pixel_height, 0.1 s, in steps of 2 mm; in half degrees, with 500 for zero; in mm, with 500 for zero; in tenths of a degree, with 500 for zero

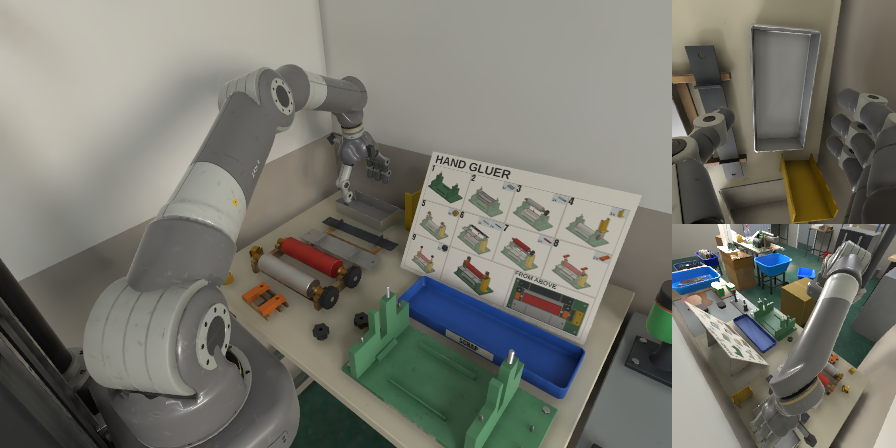R 24 558 1038, 9 99 13, 71 -16 68, 109, tips 0 -68 177, 30 65 178, 0 65 178, -30 65 178. Base. Camera 1518, -6 55 83, 99 10 0

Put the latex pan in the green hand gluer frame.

R364189472498501499501t500499500i500500500m500500500r500500500 B500500500
